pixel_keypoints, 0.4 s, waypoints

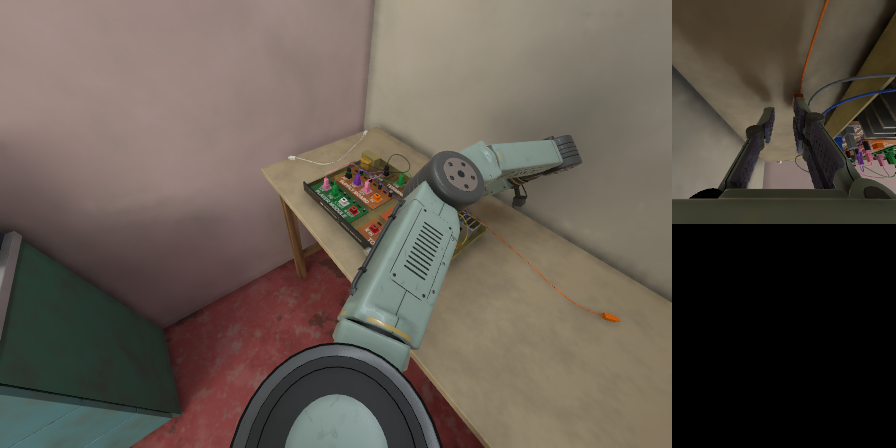R 414 -95 767, -31 23 92, -82 42 -38, 24. Base. Camera 548, 0 -67 -75

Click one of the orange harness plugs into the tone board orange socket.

R660438499630456499621464499 B500500500
